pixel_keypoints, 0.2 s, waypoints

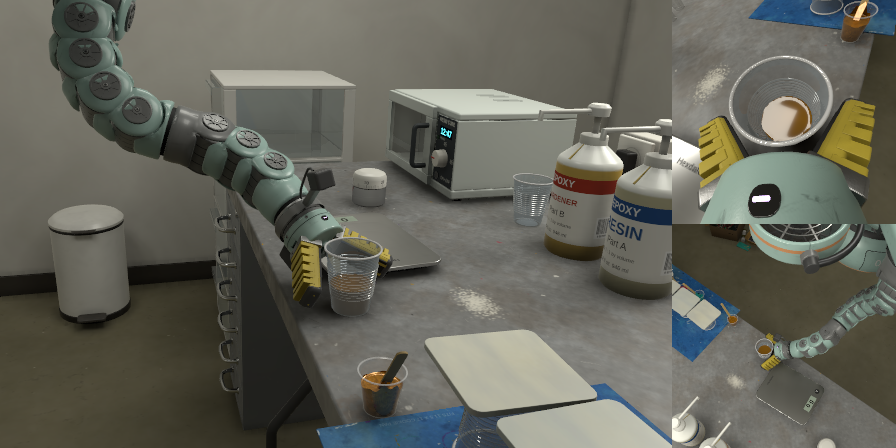R 20 73 742, 60 70 -39, -70 21 -69, 87. Camera 1109, 4 -94 -34

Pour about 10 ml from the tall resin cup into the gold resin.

R459484500534576484494601518
